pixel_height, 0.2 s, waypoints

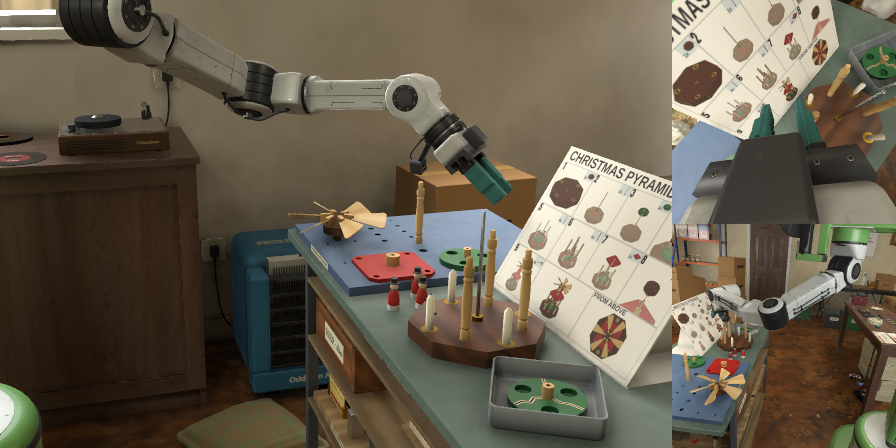R 280 353 1319, 67 67 -32, -44 1 -90, 32. Base. Camera 571, 0 30 95, 100 -1 0

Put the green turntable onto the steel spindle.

R489189205500501500500 B500500500
